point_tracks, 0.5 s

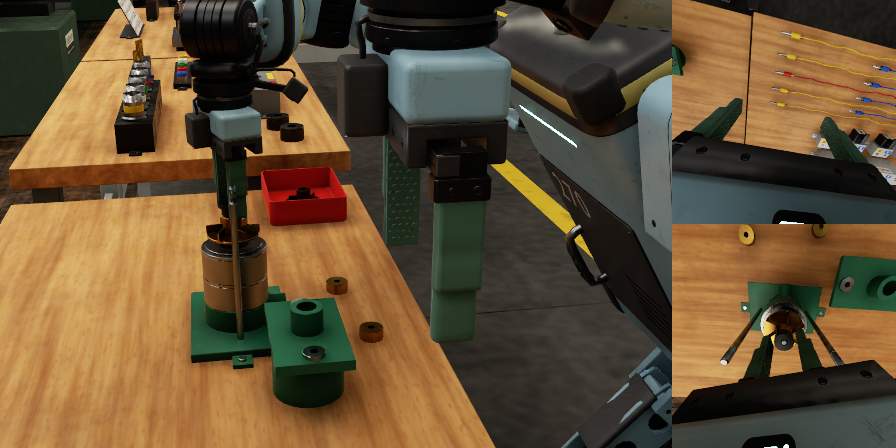R -126 -25 1019, 2 93 36, 44 32 -84, 33. L 48 22 459, 1 93 37, 13 36 -92, 110. Base. Camera 516, -1 -93 -37
0: (224.0, 104.3, 0.976)
1: (223.5, 195.7, 1.041)
2: (238.0, 208.7, 0.997)
10: (429.9, 40.8, 0.415)
11: (454.5, 319.7, 0.399)
12: (398.8, 220.8, 0.519)
base: (0.000, 0.000, 0.000)

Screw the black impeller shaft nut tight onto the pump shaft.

0: (223.8, 105.1, 0.976)
1: (232.9, 197.4, 1.038)
2: (228.1, 208.5, 1.001)
10: (430.2, 40.1, 0.415)
11: (454.6, 319.1, 0.399)
12: (398.9, 220.3, 0.519)
